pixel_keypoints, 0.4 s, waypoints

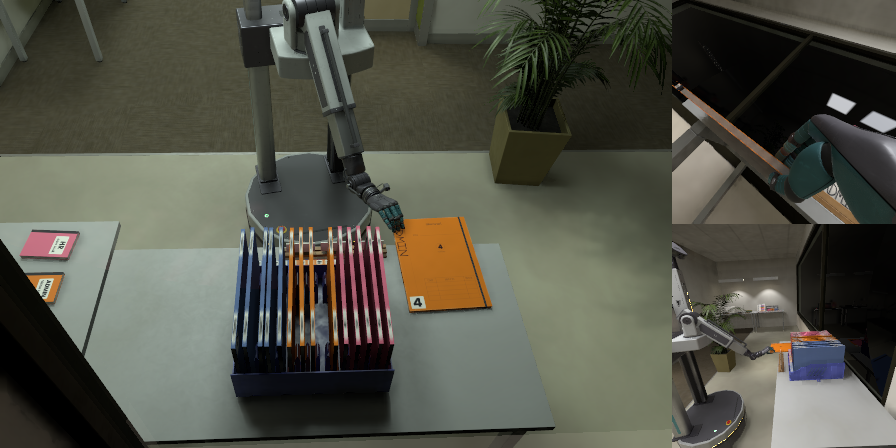R 209 10 1775, 41 91 -5, 31 -19 -93, 14, tips 16 31 124, 22 60 122, 3 60 122, -12 58 120, -28 76 107. Base. Camera 1359, 3 -65 -76

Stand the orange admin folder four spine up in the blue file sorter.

R551440483561493479565491487t501513497i499492498m501492496r500500499l500500500 B500500500
